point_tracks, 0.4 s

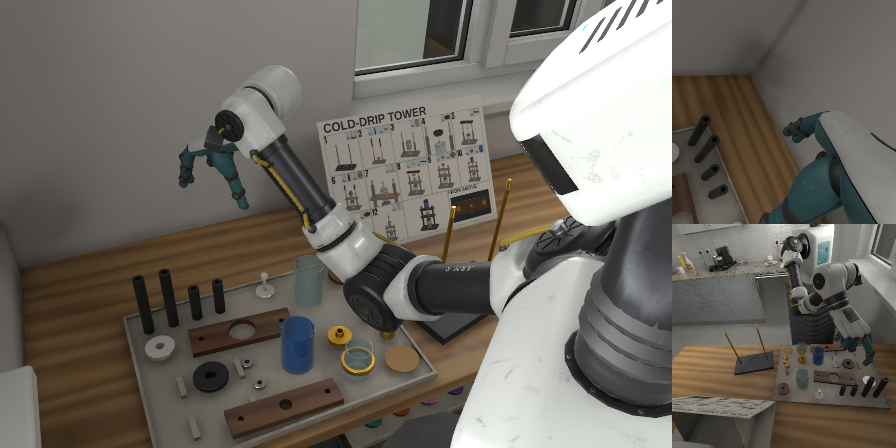R -201 -55 961, -6 78 62, -86 -36 36, 96, tips 15 -12 123, 23 106 124, 6 106 125, -10 40 66, -21 39 60. Base. Camera 825, 4 -80 -60
0: (207.5, 125.1, 0.886)
1: (241.3, 201.4, 0.940)
2: (185.9, 177.9, 0.982)
3: (0.015, -0.012, 0.123)
4: (0.023, 0.106, 0.124)
5: (0.006, 0.106, 0.125)
6: (-0.010, 0.040, 0.066)
7: (-0.021, 0.039, 0.060)
base: (0.000, 0.000, 0.000)

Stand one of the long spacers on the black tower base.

0: (195.4, 128.7, 0.873)
1: (232.3, 205.8, 0.924)
2: (175.4, 184.7, 0.966)
